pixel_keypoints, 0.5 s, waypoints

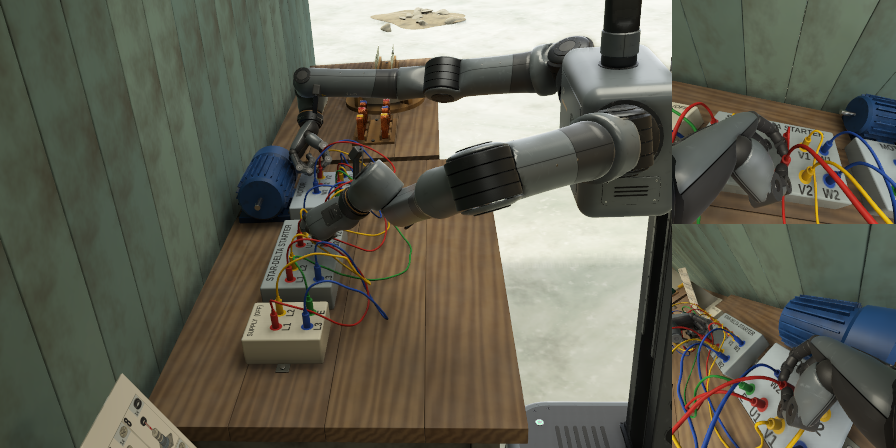R -38 -126 1784, 57 77 -30, -82 56 -14, 0, tips 14 35 107, 25 55 111, 6 45 63, -14 43 56. L -23 11 1532, 3 31 95, 93 -37 9, 0, tips 14 -34 108, 25 -56 111, 6 -46 63, -14 -43 56. Base. Camera 814, -10 -88 -47

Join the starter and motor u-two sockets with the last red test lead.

R456366500487417500480424500t507519490i499481486m500500500r500500500 L485478500t505486493i499514491m500500500r500500500
